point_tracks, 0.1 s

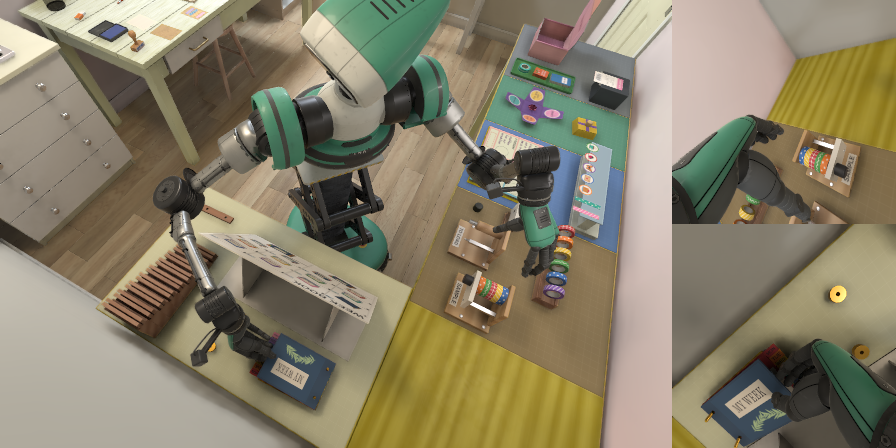R -168 324 825, 75 56 35, -60 36 72, 15, tips 15 32 124, 21 62 125, 4 61 125, -12 62 122, -28 65 109. L 409 61 778, -5 49 87, -39 -81 44, 96, tips 15 12 123, 21 -106 124, 4 -106 125, -13 -107 122, -28 -104 102. Base. Camera 1739, 5 -49 -87
0: (224.4, 332.7, 0.784)
1: (269.9, 353.9, 0.813)
2: (263.4, 355.0, 0.838)
3: (0.015, 0.032, 0.124)
4: (0.021, 0.062, 0.125)
5: (0.004, 0.061, 0.125)
6: (-0.012, 0.062, 0.122)
7: (-0.028, 0.065, 0.109)
10: (541.7, 224.0, 0.674)
11: (496.4, 228.7, 0.803)
12: (527.2, 271.1, 0.753)
13: (0.015, 0.012, 0.123)
14: (0.021, -0.106, 0.124)
15: (0.004, -0.106, 0.125)
16: (-0.013, -0.107, 0.122)
17: (-0.028, -0.104, 0.102)
base: (0.000, 0.000, 0.000)

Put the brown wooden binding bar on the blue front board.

0: (217.2, 328.5, 0.779)
1: (263.0, 349.8, 0.810)
2: (256.6, 351.0, 0.835)
3: (0.015, 0.032, 0.125)
4: (0.021, 0.063, 0.125)
6: (-0.012, 0.062, 0.121)
10: (541.5, 223.7, 0.674)
11: (496.3, 228.5, 0.803)
12: (527.1, 270.8, 0.753)
